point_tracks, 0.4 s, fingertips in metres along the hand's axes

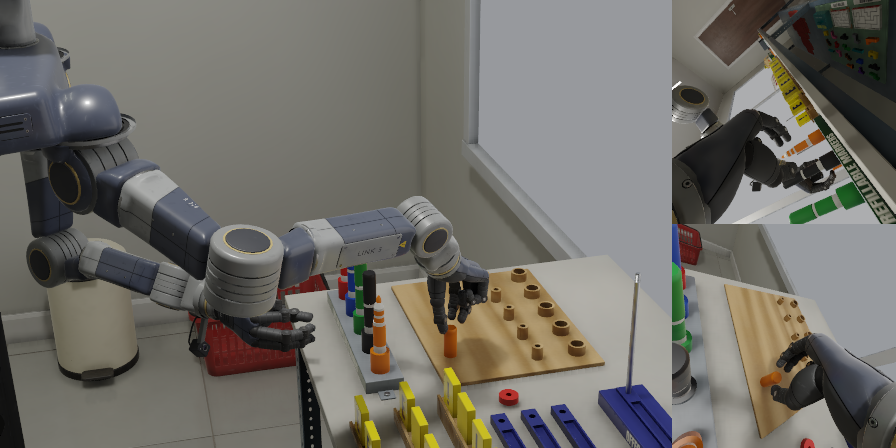R 179 149 1710, 4 91 41, 55 -36 75, 28, tips 15 25 124, 23 67 126, 6 68 126, -10 40 66, -21 39 60. L -48 157 1689, 100 -2 8, -8 -40 91, 33, tips 15 -23 124, 24 -70 125, 6 -71 125, -10 -40 66, -21 -39 59. Base. Camera 905, -4 -91 -41
0: (449.4, 248.8, 1.661)
1: (441.9, 324.4, 1.692)
2: (456.5, 311.4, 1.728)
3 thumb: (0.015, 0.025, 0.124)
4 index: (0.023, 0.067, 0.126)
5 middle: (0.006, 0.068, 0.126)
6 ring: (-0.010, 0.040, 0.066)
7 little: (-0.021, 0.039, 0.060)
10: (226.2, 326.4, 1.680)
11: (303.1, 316.3, 1.713)
12: (304.9, 332.9, 1.665)
13 thumb: (0.015, -0.023, 0.124)
14 index: (0.024, -0.070, 0.125)
15 middle: (0.006, -0.071, 0.125)
16 ring: (-0.010, -0.040, 0.066)
17 little: (-0.021, -0.039, 0.059)
base: (0.000, 0.000, 0.000)

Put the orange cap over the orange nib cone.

0: (449.7, 261.6, 1.669)
1: (444.5, 334.6, 1.706)
2: (454.5, 325.5, 1.731)
3 thumb: (0.015, 0.031, 0.124)
4 index: (0.023, 0.058, 0.125)
5 middle: (0.006, 0.058, 0.125)
6 ring: (-0.010, 0.041, 0.066)
10: (226.1, 326.4, 1.680)
11: (303.1, 316.4, 1.713)
12: (304.8, 332.9, 1.665)
14 index: (0.024, -0.071, 0.125)
17 little: (-0.021, -0.039, 0.060)
